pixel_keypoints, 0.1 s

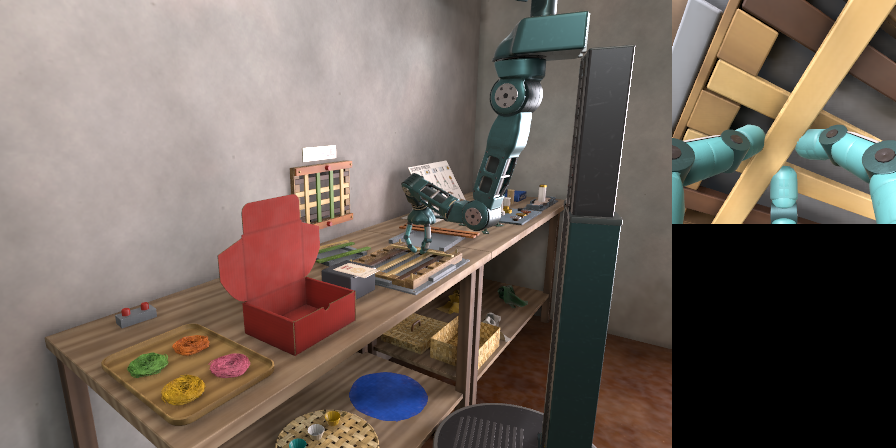R 301 91 1539, -3 99 14, -64 9 -76, 22, tips 0 -23 152, 15 9 151, -15 9 151. Base. Camera 492, -3 -97 -23

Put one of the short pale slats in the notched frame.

R584487500584535496580536504t500507498i499497499m500497500 B500500500
